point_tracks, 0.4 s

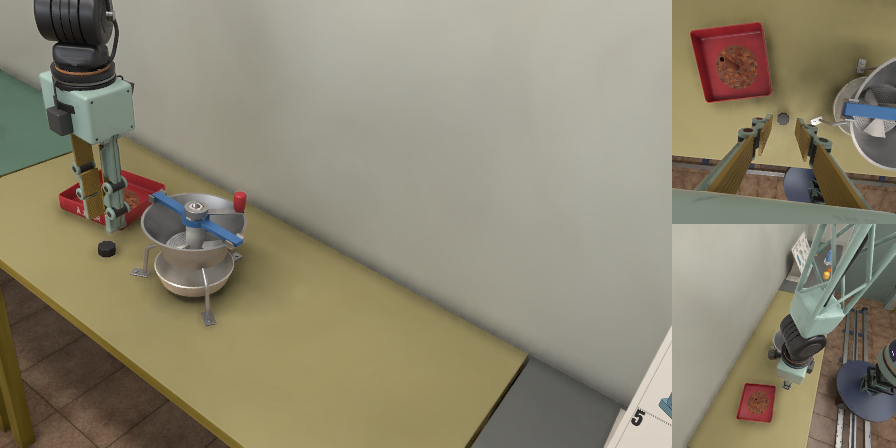R -397 -23 1072, -9 81 58, 79 42 -45, 46. Camera 714, 12 -82 -55
0: (94.3, 148.2, 1.002)
1: (91.4, 202.1, 1.087)
2: (115.4, 217.8, 1.057)

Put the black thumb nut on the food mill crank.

0: (96.9, 157.4, 1.014)
1: (91.4, 210.7, 1.095)
2: (115.8, 226.5, 1.066)
